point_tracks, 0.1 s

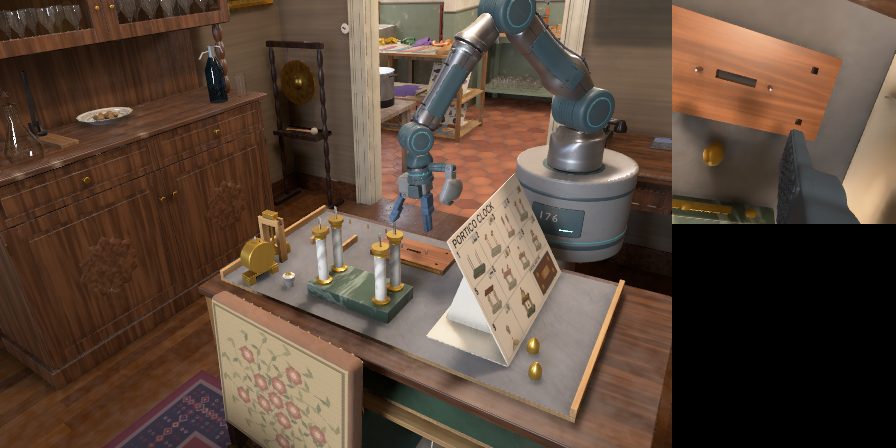R 248 6 1404, 18 90 39, 79 11 -61, 90. Base. Camera 796, -6 -89 -45
0: (420.3, 184.3, 1.358)
1: (407.7, 223.0, 1.438)
2: (443.5, 227.3, 1.371)
base: (0.000, 0.000, 0.000)

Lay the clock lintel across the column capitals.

0: (422.9, 188.0, 1.389)
1: (410.0, 225.9, 1.468)
2: (445.4, 230.2, 1.402)
